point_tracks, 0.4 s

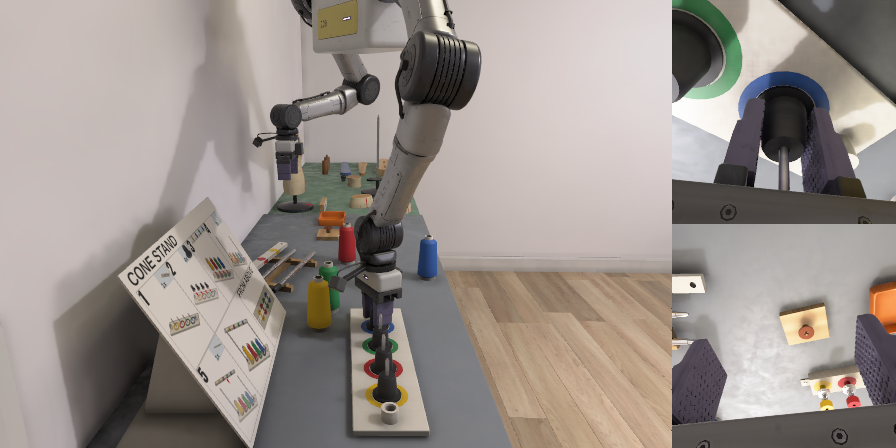R -148 -159 1545, 1 96 29, 14 -28 95, 94. L 83 182 994, 1 96 29, -44 -25 86, 30. Base. Camera 497, -1 -96 -29
0: (285.7, 133.0, 1.511)
1: (283.1, 175.5, 1.491)
2: (291.4, 168.6, 1.599)
10: (377.0, 257.4, 0.959)
11: (370.1, 308.7, 1.015)
12: (382.9, 318.7, 0.972)
base: (0.000, 0.000, 0.000)

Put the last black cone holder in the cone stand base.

0: (285.6, 133.0, 1.511)
1: (283.0, 175.5, 1.491)
2: (291.2, 168.6, 1.599)
10: (377.0, 257.4, 0.959)
11: (368.1, 307.1, 1.022)
12: (385.0, 320.5, 0.966)
